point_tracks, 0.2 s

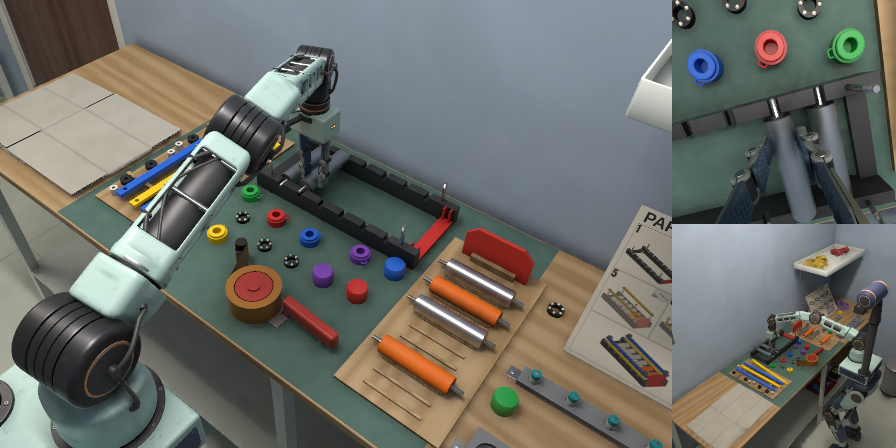R -49 -114 1332, -3 71 71, -80 -44 41, 34. Base. Camera 924, 2 -71 -70
0: (313.6, 130.2, 1.247)
1: (322.9, 177.9, 1.320)
2: (304.4, 168.4, 1.343)
base: (0.000, 0.000, 0.000)

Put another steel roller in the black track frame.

0: (313.9, 133.3, 1.251)
1: (317.2, 177.5, 1.332)
2: (310.2, 173.8, 1.341)
